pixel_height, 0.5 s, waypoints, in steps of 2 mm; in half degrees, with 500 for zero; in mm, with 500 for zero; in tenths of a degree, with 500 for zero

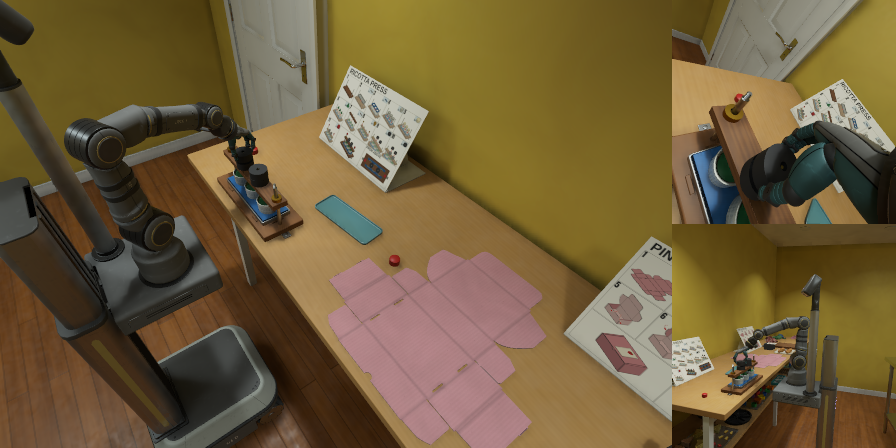R -297 730 1051, 1 100 0, 53 -1 85, 46, tips 13 9 105, 20 67 105, 5 69 106. Base. Camera 1780, 0 71 71, 100 0 0

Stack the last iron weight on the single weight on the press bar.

R242154522500499501486t501525495i499489498m500486496 B500500500
